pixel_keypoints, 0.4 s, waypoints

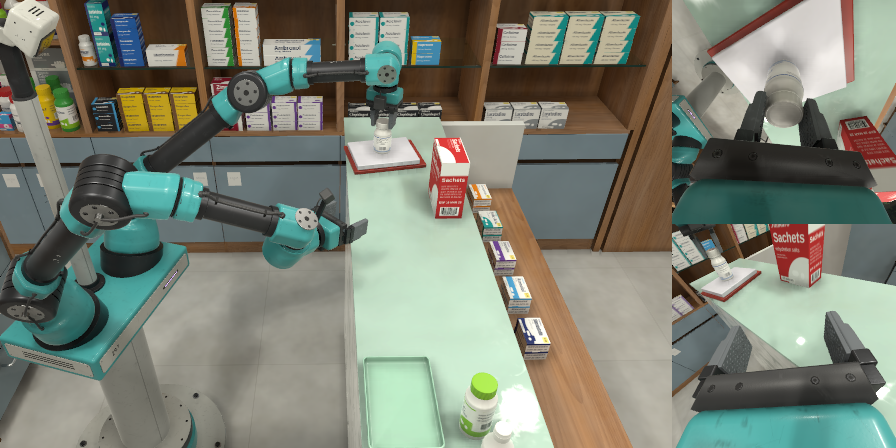R 24 -13 1356, 70 -31 64, 71 42 -57, 91. L 139 -300 1706, 0 80 59, 91 24 -33, 42. Camera 903, 0 -80 -60

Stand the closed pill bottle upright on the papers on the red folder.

R472515500493476500527505500 L548289501560351499533343503
